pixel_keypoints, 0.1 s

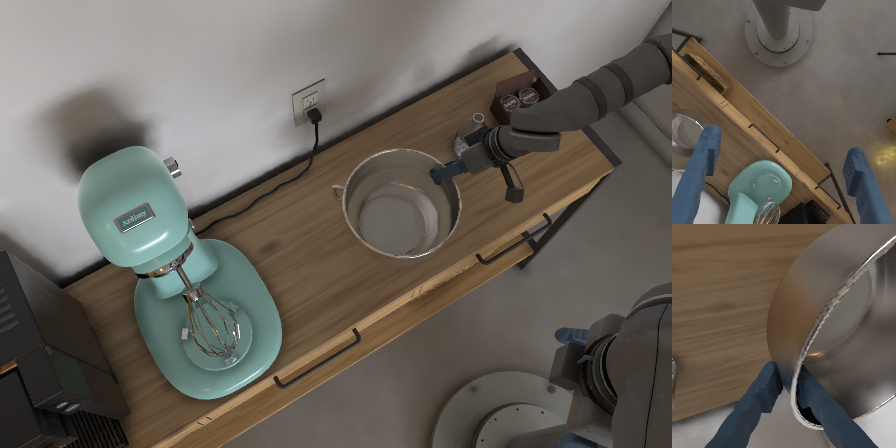R 209 -100 1215, -48 23 85, -72 45 -53, 5. L 229 183 628, -1 38 92, -38 85 -36, 124. Camera 1255, 1 -39 -92

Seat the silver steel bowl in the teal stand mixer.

R636395493596424489591430491 L767738499701860500735666500
